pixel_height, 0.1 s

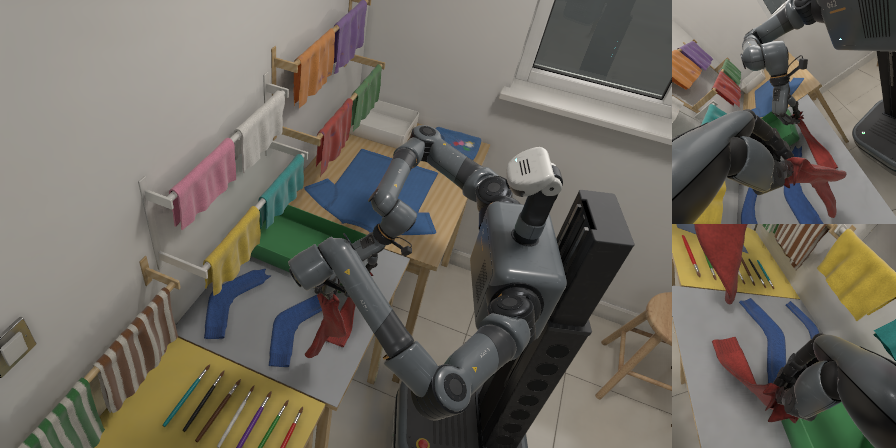R 155 1204 1072, 7 100 1, -98 7 -18, 0, tips 16 44 121, 24 56 125, 6 56 124, -13 51 121. L 50 1026 845, 0 100 0, -31 0 -95, 0, tips 19 -47 120, 25 -61 126, 6 -55 124, -13 -51 121. Base. Camera 1346, 5 68 73, 100 -7 0

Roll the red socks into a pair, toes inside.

R363266171501511498500t504525487i498481492m500491496r500500500 L328294320t502478488i498522491m500508496r500500500 B500500500
